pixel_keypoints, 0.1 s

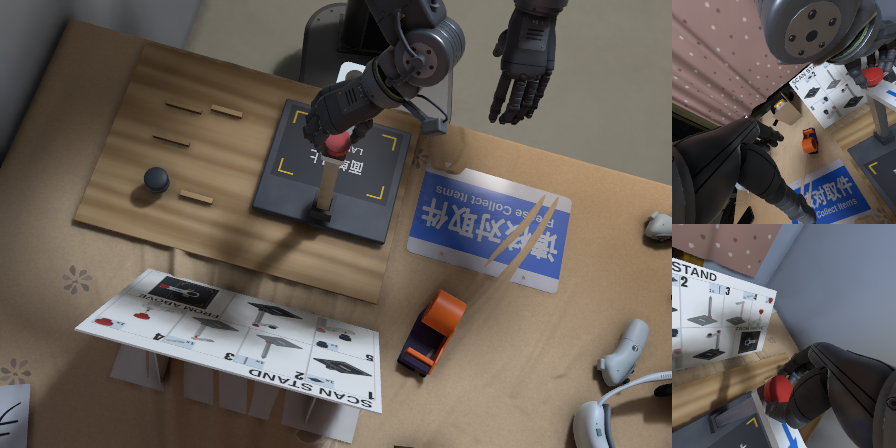R 3 -114 914, -9 31 95, -96 22 -17, 30, tips 13 18 104, 17 61 105, 2 60 105, -11 55 102, -23 56 92. L 217 -189 887, -9 30 95, 8 -95 31, 81, tips 13 10 103, 18 -89 104, 3 -90 105, -11 -90 102, -24 -88 86. Base. Camera 1164, 9 -30 -95

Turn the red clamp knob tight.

R512314499514371499489381501t501506499i501496499m501499500r500500500l500500500 L693214500660242500659340500 B500500500
